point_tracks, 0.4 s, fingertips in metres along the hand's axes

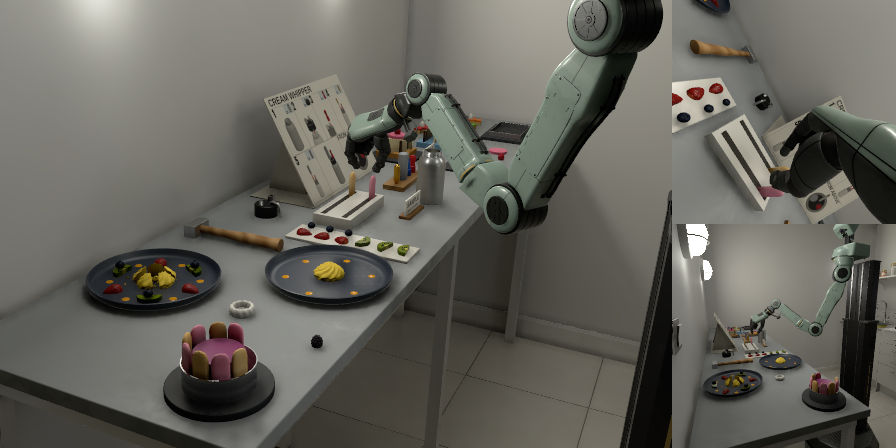R 73 -143 1845, 0 69 72, -96 -19 18, 15, tips 19 32 149, 20 80 150, 8 52 89, -13 48 80. Base. Camera 672, 3 -93 -36
0: (366.9, 124.3, 1.759)
1: (372.5, 164.8, 1.842)
2: (358.3, 162.3, 1.849)
3 thumb: (0.019, 0.032, 0.149)
4 index: (0.020, 0.080, 0.150)
5 middle: (0.008, 0.052, 0.089)
6 ring: (-0.013, 0.048, 0.080)
base: (0.000, 0.000, 0.000)

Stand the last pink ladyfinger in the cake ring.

0: (367.6, 122.2, 1.838)
1: (377.9, 161.8, 1.916)
2: (365.1, 158.4, 1.930)
